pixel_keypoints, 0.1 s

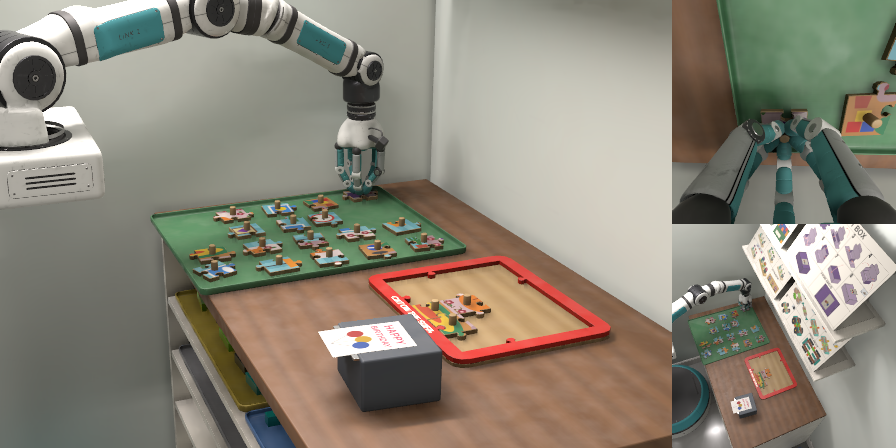R 52 -80 2071, 0 94 34, -86 -17 47, 10, tips 0 -12 148, 12 -4 147, 8 11 147, -8 11 148, -12 -4 147. Base. Camera 1423, 0 -94 -34

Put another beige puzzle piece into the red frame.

R524357499528440500519437498t500503498i494501498m498497498r502497497l505501498
